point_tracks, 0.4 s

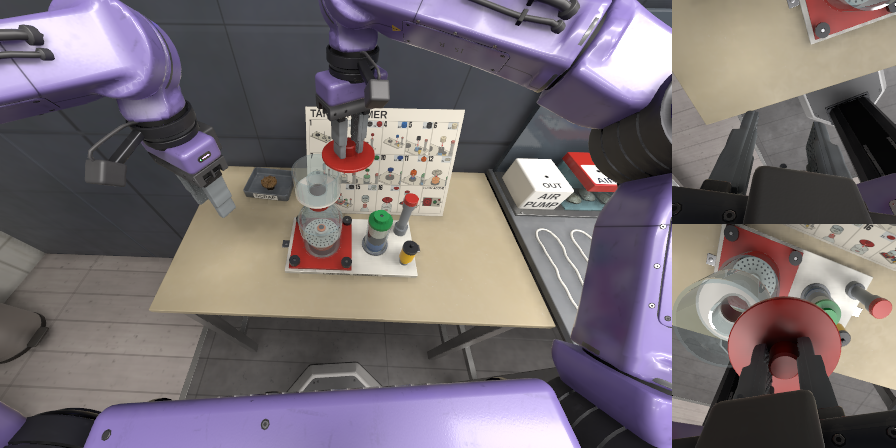R 22 -140 437, 0 59 81, 88 -38 28, 25. L -201 -39 399, 1 59 81, 85 42 -32, 44. Base. Head -3 54. Camera 1383, 0 -59 -81
0: (350.6, 72.7, 0.340)
1: (336.5, 149.0, 0.431)
2: (358.0, 141.8, 0.443)
10: (173.0, 134.9, 0.302)
11: (226.6, 207.2, 0.389)
12: (199.8, 192.1, 0.409)
base: (0.000, 0.000, 0.000)
head: (-0.051, 0.943)

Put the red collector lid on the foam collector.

0: (308.7, 84.2, 0.343)
1: (305.1, 156.8, 0.435)
2: (323.0, 151.0, 0.445)
10: (172.9, 134.8, 0.302)
11: (226.6, 207.2, 0.388)
12: (199.9, 192.0, 0.409)
head: (-0.050, 0.943)
